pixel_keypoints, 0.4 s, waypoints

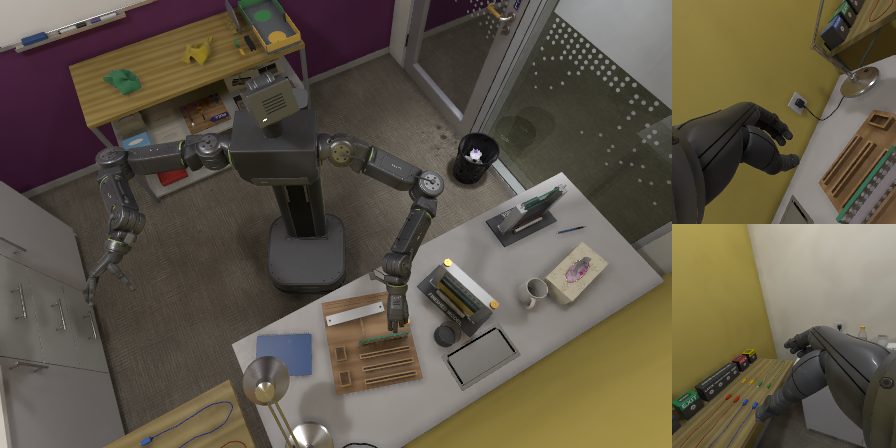R -595 189 1027, 29 95 12, -85 32 -43, 81, tips 13 -10 103, 18 89 104, 3 90 105, -11 90 102, -24 88 86. L 181 315 1224, 12 71 69, 11 -71 70, 20, tips 12 -23 105, 20 -56 106, 5 -56 106, -8 -34 56, -18 -33 50. Base. Camera 2291, -2 -43 -90

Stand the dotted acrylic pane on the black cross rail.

R261542499298594499257616499 L556615501557636503557657498t500501500i500500500m500500500r500500500l500500500 B499483479
